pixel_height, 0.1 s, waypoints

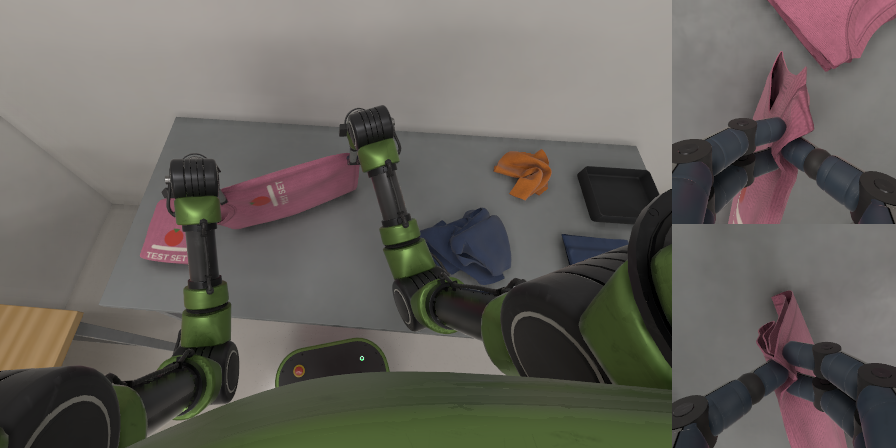R 47 678 541, -6 99 15, 11 15 -98, 0, tips 0 -6 141, 12 8 144, -12 7 144. L -301 679 414, -6 99 15, -52 -16 84, 0, tips 0 6 142, 12 -7 144, -12 -7 144. Base. Camera 902, 0 90 44, 100 0 0

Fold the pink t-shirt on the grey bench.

R354161210503500502500t500517490i500485493m500486493 L218202209502500501501t500483490i500514493m500515493 B501499501
